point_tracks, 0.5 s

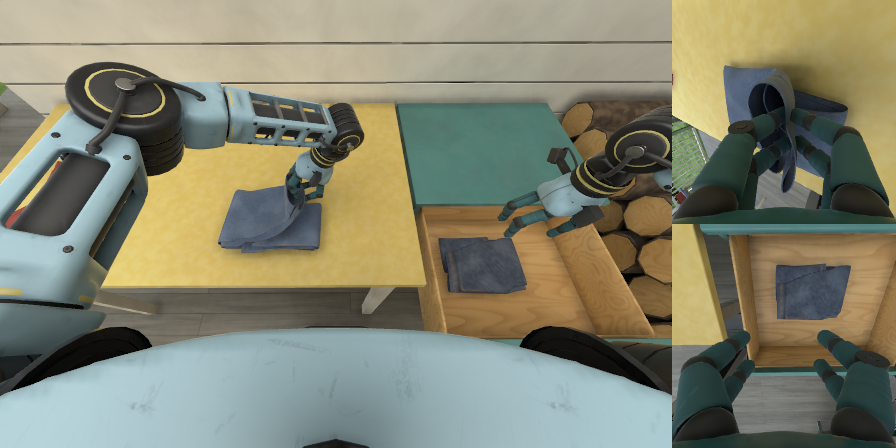R 391 0 488, 0 47 88, 100 -1 0, 69, tips 19 -43 131, 19 43 131, -19 42 131, -19 -42 131. L -97 -88 620, -50 41 77, 87 23 44, 0, tips 18 12 128, 19 1 131, -19 2 128, -19 18 131. Base. Head 0 62. Camera 1402, 0 -47 -88
0: (581.1, 187.8, 0.382)
1: (505.8, 223.3, 0.488)
2: (549.9, 223.1, 0.488)
3: (0.019, -0.043, 0.131)
4: (0.019, 0.043, 0.131)
5: (-0.019, 0.042, 0.131)
6: (-0.019, -0.042, 0.131)
10: (317.9, 160.6, 0.528)
11: (300.8, 190.0, 0.624)
12: (293.5, 187.7, 0.615)
13: (0.018, 0.012, 0.128)
14: (0.019, 0.001, 0.131)
15: (-0.019, 0.002, 0.128)
16: (-0.019, 0.018, 0.131)
base: (0.000, 0.000, 0.000)
head: (-0.001, 1.082)

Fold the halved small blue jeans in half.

0: (581.1, 187.8, 0.382)
1: (505.7, 223.3, 0.488)
2: (550.1, 223.1, 0.488)
6: (-0.019, -0.043, 0.131)
10: (328.3, 167.6, 0.547)
11: (306.4, 193.9, 0.639)
12: (299.5, 191.3, 0.628)
13: (0.018, -0.009, 0.117)
14: (0.019, 0.038, 0.096)
15: (-0.019, 0.034, 0.099)
16: (-0.019, -0.023, 0.104)
